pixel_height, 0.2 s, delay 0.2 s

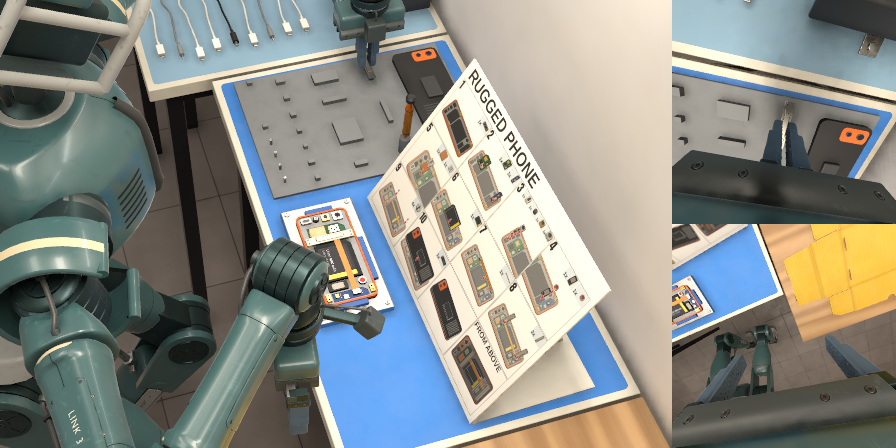R -23 1107 624, 0 100 0, 14 0 -99, 110. L 85 1321 1374, 1 100 0, 96 -1 28, 7. Base. Camera 1360, 2 79 61, 100 -2 0

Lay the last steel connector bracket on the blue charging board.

R291377253 L339084049500531501498
